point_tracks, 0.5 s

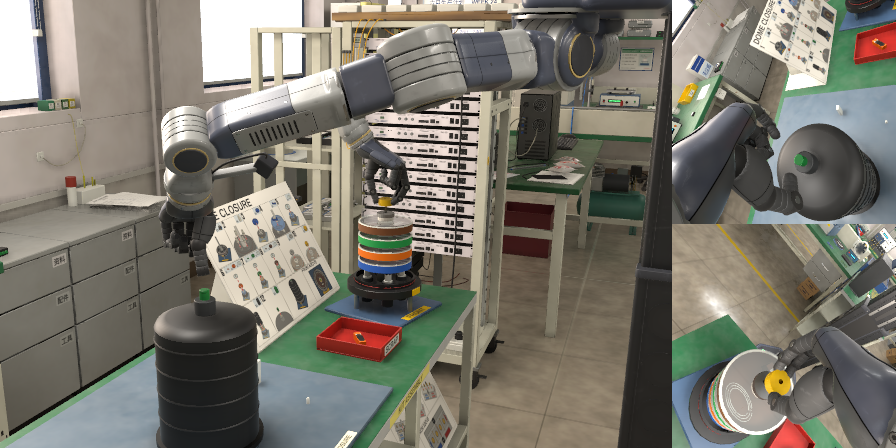R 113 -58 1625, -1 97 25, 100 3 -8, 24, tips 15 25 124, 24 64 125, 6 64 125, -10 43 56, -22 42 51. L -198 69 1068, 0 97 25, 24 24 -94, 30, tips 16 -16 107, 16 -78 107, 7 -44 74, -10 -40 66, -21 -39 59. Base. Camera 611, 0 -97 -25
0: (386.6, 143.9, 1.595)
1: (375.5, 196.8, 1.627)
2: (394.9, 197.3, 1.624)
3: (0.015, 0.025, 0.124)
4: (0.024, 0.064, 0.125)
5: (0.006, 0.064, 0.125)
6: (-0.010, 0.043, 0.056)
7: (-0.022, 0.042, 0.051)
10: (197.5, 190.2, 1.039)
11: (202.1, 275.2, 1.045)
12: (199.9, 265.1, 1.091)
13: (0.016, -0.016, 0.107)
14: (0.016, -0.078, 0.107)
15: (0.007, -0.044, 0.074)
16: (-0.010, -0.040, 0.066)
17: (-0.021, -0.039, 0.059)
base: (0.000, 0.000, 0.000)

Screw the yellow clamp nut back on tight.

0: (387.0, 144.0, 1.596)
1: (379.2, 197.0, 1.628)
2: (392.1, 197.3, 1.626)
3: (0.017, 0.042, 0.120)
4: (0.022, 0.053, 0.121)
5: (0.006, 0.058, 0.123)
6: (-0.011, 0.043, 0.056)
7: (-0.021, 0.042, 0.051)
10: (197.8, 190.2, 1.040)
11: (202.3, 275.1, 1.046)
12: (200.1, 265.0, 1.093)
13: (0.015, -0.016, 0.107)
14: (0.016, -0.077, 0.108)
16: (-0.010, -0.040, 0.065)
17: (-0.022, -0.039, 0.059)
